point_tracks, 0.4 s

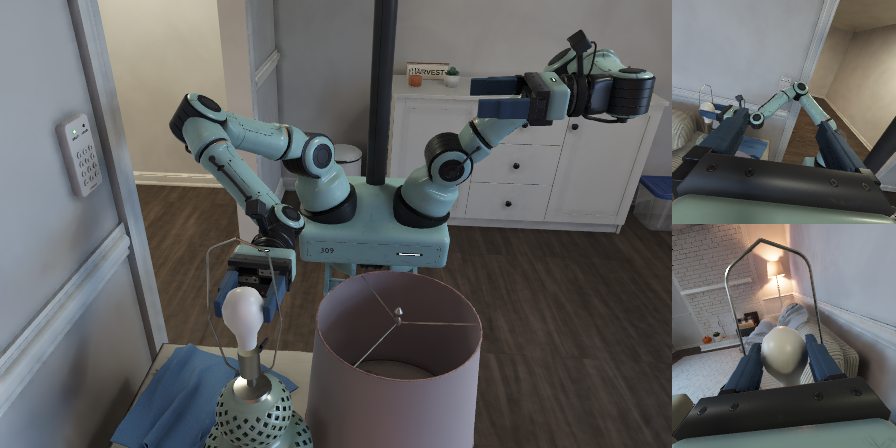R -128 116 697, -14 49 -86, -99 -9 11, 58. L 237 -206 814, -99 -1 13, 11 -55 83, 94. Camera 1511, 1 -87 -50
0: (265.8, 258.4, 0.800)
1: (270.9, 309.1, 0.693)
2: (216.5, 303.2, 0.701)
10: (558.0, 94.3, 0.799)
11: (476.3, 85.1, 0.861)
12: (485.7, 108.7, 0.766)

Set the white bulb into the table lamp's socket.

0: (274.4, 259.7, 0.799)
1: (268.0, 311.2, 0.690)
2: (219.3, 301.7, 0.706)
10: (557.8, 94.3, 0.799)
11: (476.2, 85.1, 0.861)
12: (485.5, 108.8, 0.766)
